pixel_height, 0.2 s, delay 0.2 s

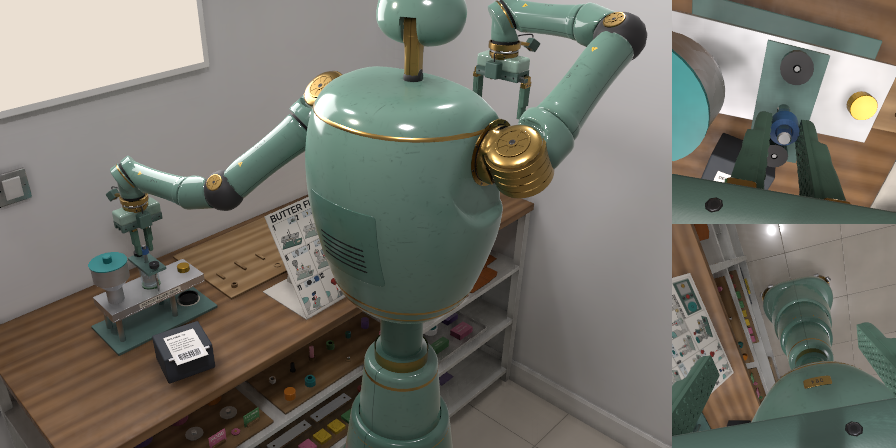R 362 531 1497, 0 100 0, 68 0 -74, 110. L -523 888 1502, 0 100 0, 74 0 67, 21. Base. Camera 1113, -1 48 87, 100 3 0

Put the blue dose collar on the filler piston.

R498106582 L144250215500500500494
